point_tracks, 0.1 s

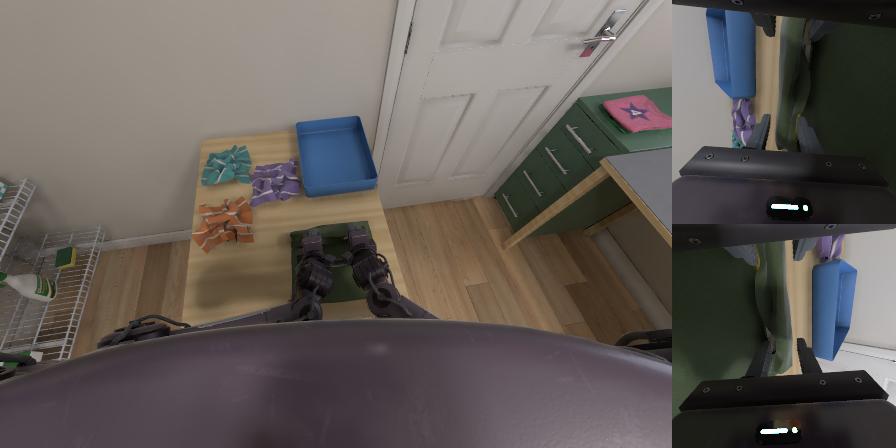R 46 28 803, -16 -41 90, -9 -90 -42, 37. L -66 43 795, -9 -42 91, 9 90 42, 38. Base. Camera 1509, 0 -49 -87
0: (360.0, 252.7, 0.695)
1: (351.0, 240.6, 0.815)
2: (349.8, 223.9, 0.791)
10: (313.3, 259.3, 0.686)
11: (313.8, 246.0, 0.807)
12: (311.4, 228.8, 0.782)
base: (0.000, 0.000, 0.000)

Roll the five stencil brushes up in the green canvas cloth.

0: (360.2, 255.6, 0.699)
1: (351.0, 240.1, 0.817)
2: (349.9, 224.0, 0.789)
10: (313.7, 262.5, 0.689)
11: (313.9, 245.7, 0.808)
12: (311.5, 229.3, 0.780)
